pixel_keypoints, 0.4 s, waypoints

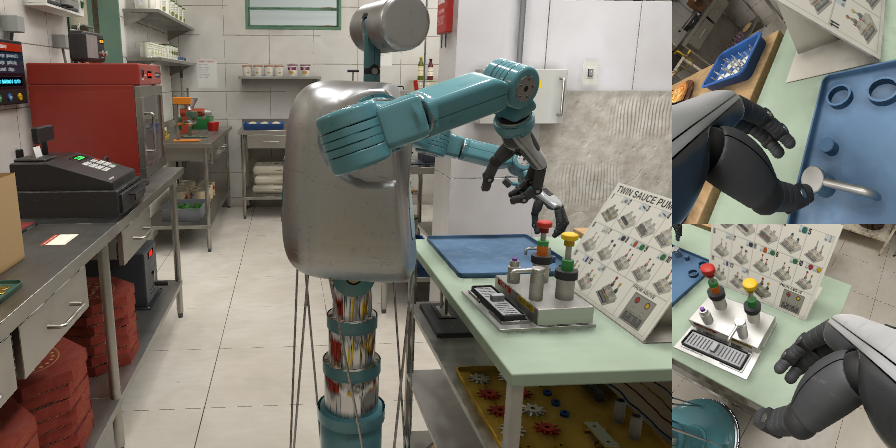R 302 -63 1110, -36 71 61, 93 29 21, 40, tips 15 19 125, 21 74 125, 4 74 125. L 633 22 1828, -1 97 22, -76 -15 63, 40, tips 15 -19 125, 23 -75 126, 6 -75 125. Base. Camera 529, 0 -97 -23

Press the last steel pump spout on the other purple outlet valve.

R700369500650441500677454499t500500500i500499500m500500499 L710476507697530510718537504t500500500i500500500 B500500500
